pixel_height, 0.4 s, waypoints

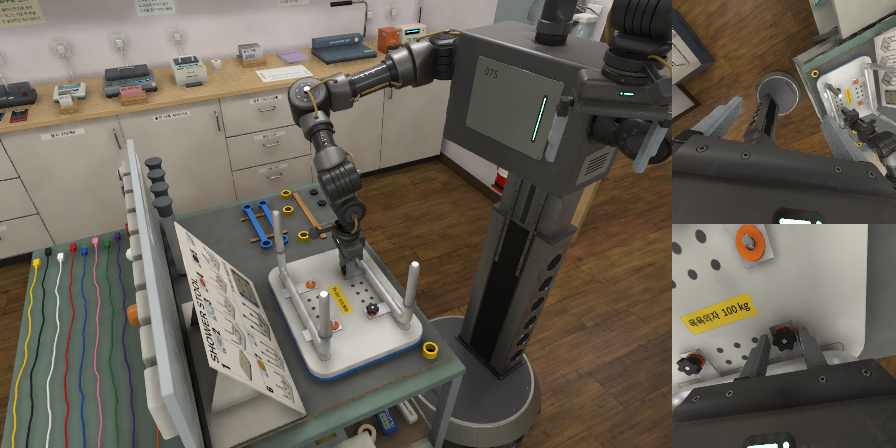R 23 814 859, 0 100 0, -33 0 94, 41. L 385 319 574, 0 100 0, -96 0 29, 110. Base. Camera 876, 0 61 79, 100 1 0

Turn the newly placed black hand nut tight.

R346268061500391500500 L594156557 B500500500
